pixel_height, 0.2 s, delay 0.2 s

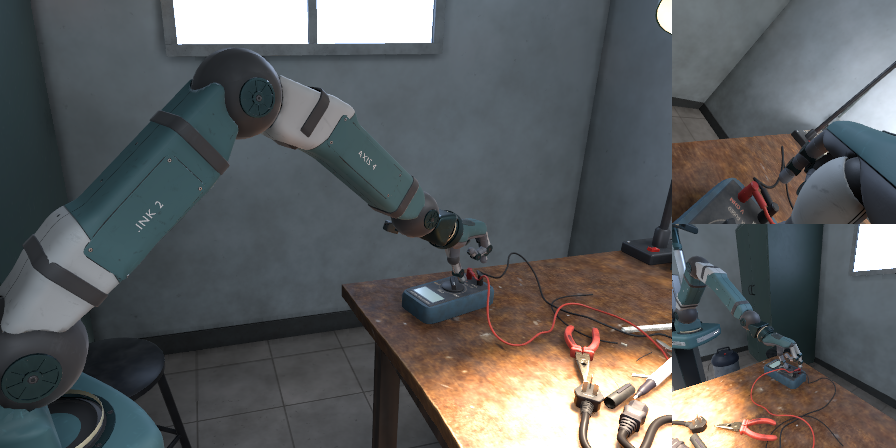R 259 412 885, 30 93 23, 74 -38 56, 31, tips 15 15 125, 15 78 126, 7 44 74. Camera 485, 0 35 94, 100 0 0

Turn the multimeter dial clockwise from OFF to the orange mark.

R470273059500500500499t500500500i500500500m500500500
